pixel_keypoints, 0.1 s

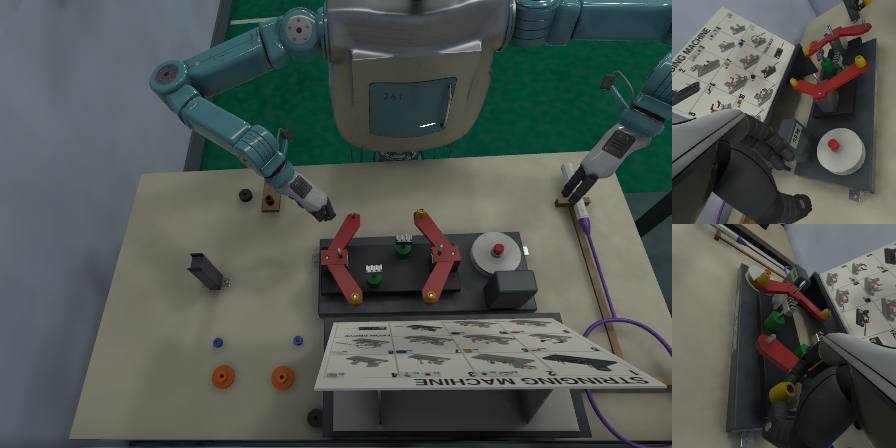R -46 -22 944, 9 46 88, 82 47 -33, 6, tips 18 32 106, 18 61 108, 6 45 63. L 476 -76 798, 9 47 88, 68 -67 29, 40, tips 15 -19 124, 24 -74 125, 6 -74 125. Base. Camera 972, -9 -47 -88

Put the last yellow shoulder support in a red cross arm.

R495438475497479477504483480t501505498i501494498m500500500 L771383500749426501731457499t500500500i500500500m500500500 B500500500
